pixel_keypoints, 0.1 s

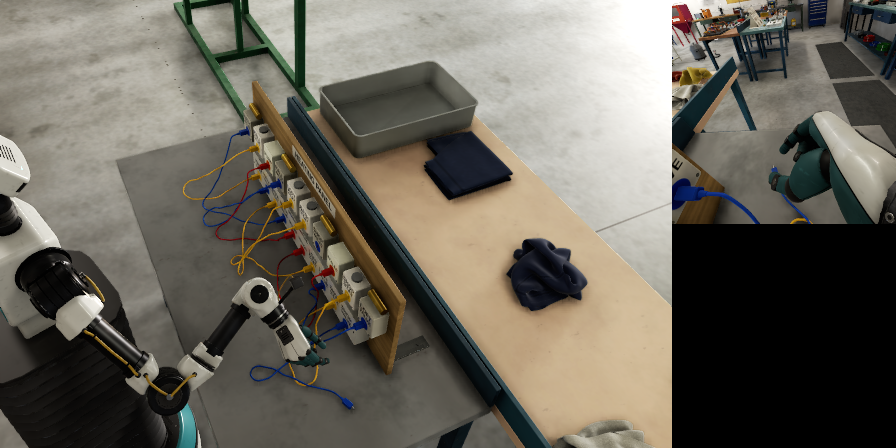R -31 316 1509, 64 43 64, 19 72 -67, 15, tips 15 26 124, 15 68 125, 6 43 74, -10 40 66, -22 39 60. Base. Camera 1506, 4 -69 -72

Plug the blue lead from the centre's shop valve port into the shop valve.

R459692511493711504494726507t500500500i500500500m500500500r500500500l500500500 B500500500
